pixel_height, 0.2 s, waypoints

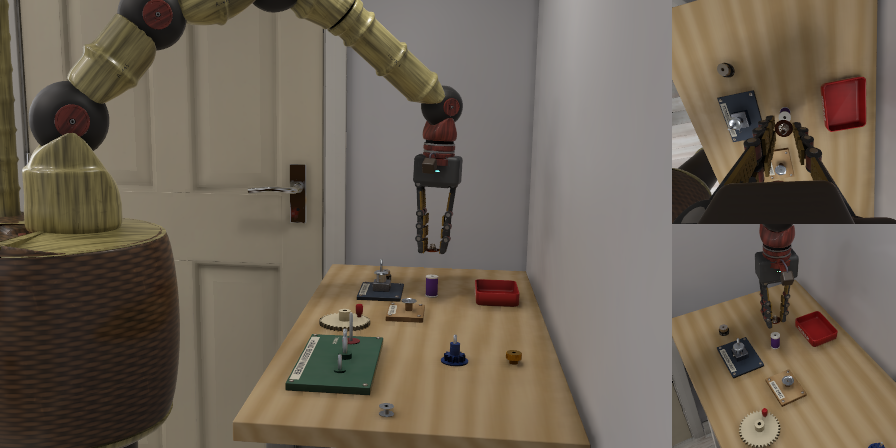R 201 339 1633, -4 100 -1, 96 3 -29, 28. Base. Camera 453, 0 18 98, 100 0 0

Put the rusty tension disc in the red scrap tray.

R447242114500518498499 B500500500
